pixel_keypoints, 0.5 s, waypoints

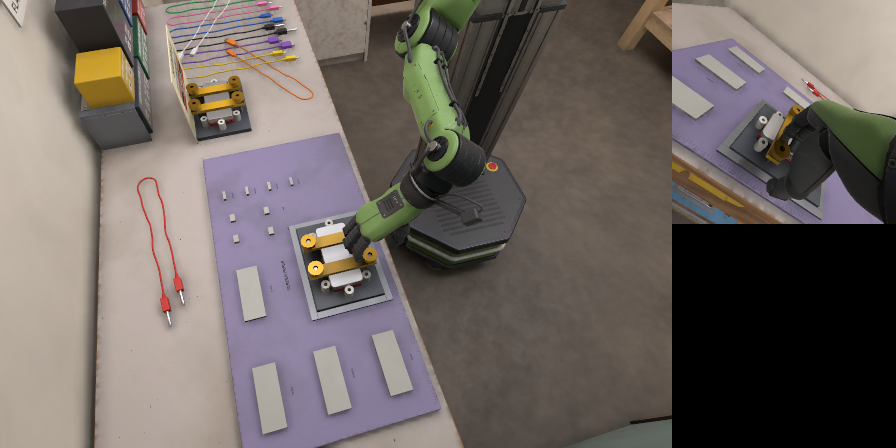R 74 45 735, -2 51 86, -95 26 -18, 49, tips 15 16 124, 22 82 126, 4 79 126, -13 76 121. Base. Camera 728, 1 -51 -86

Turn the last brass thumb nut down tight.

R547518464560561465527577470t500500500i499496500m500498500r500501500 B500500500
